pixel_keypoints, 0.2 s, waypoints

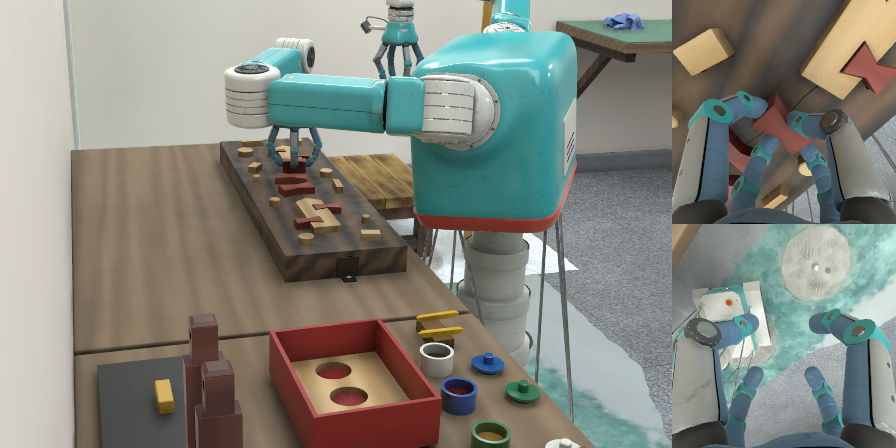R 147 -349 2087, -1 93 36, 95 -10 29, 60, tips 0 -36 123, 36 0 123, 0 37 123, -37 0 124. L -84 -127 1804, -1 94 35, -2 -35 94, 8, tips 0 11 122, 27 0 122, 0 -11 121, -26 0 122. Base. Camera 599, 3 -93 -36

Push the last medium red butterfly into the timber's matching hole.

R563201501546279501576276500t500500500i501500501m500500500r500500500 L458326501457409499457413504t499473478i458498470m498538461r544498467 B500500500
